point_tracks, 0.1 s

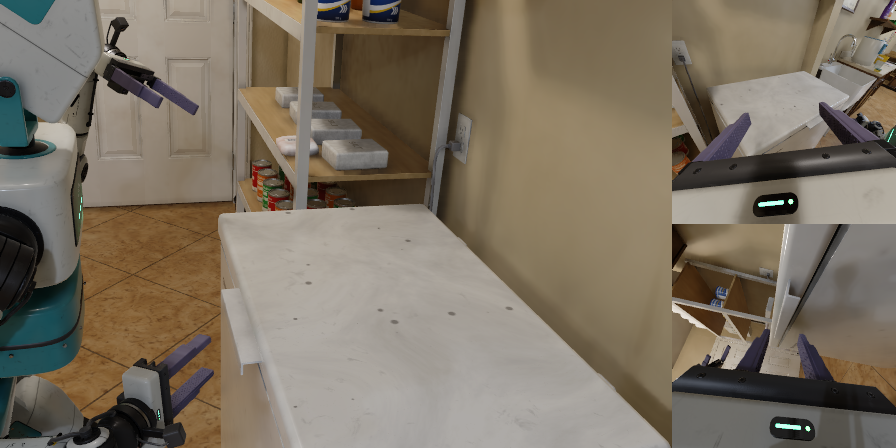R -218 219 1114, 38 -33 86, 0 93 36, 52. L -338 -250 1425, 81 54 -25, -32 5 -94, 128. Camera 1479, 7 -91 -40
0: (157.0, 397.8, 1.011)
1: (200.0, 338.0, 1.101)
2: (203.2, 376.0, 1.127)
10: (131.5, 75.5, 1.455)
11: (153.1, 99.0, 1.355)
12: (192.0, 107.2, 1.495)

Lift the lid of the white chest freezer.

0: (158.9, 400.6, 1.027)
1: (203.9, 341.6, 1.114)
2: (204.6, 378.0, 1.143)
10: (131.5, 75.6, 1.455)
11: (153.1, 99.0, 1.355)
12: (192.0, 107.2, 1.495)
